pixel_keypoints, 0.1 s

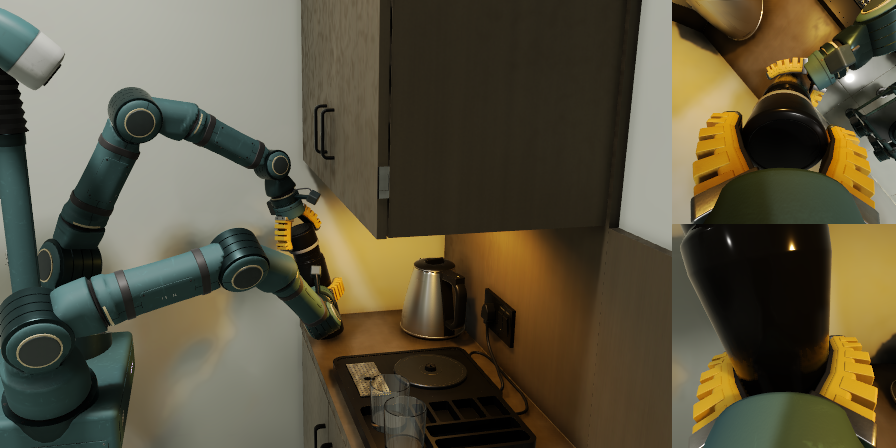R -47 163 1780, -8 -27 96, 97 -26 0, 75. L -85 34 1726, 33 88 36, -61 48 -63, 75. Camera 733, 0 -97 -25

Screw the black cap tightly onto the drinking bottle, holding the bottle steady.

R483623500464602500497588500 L449452502454531503476506500
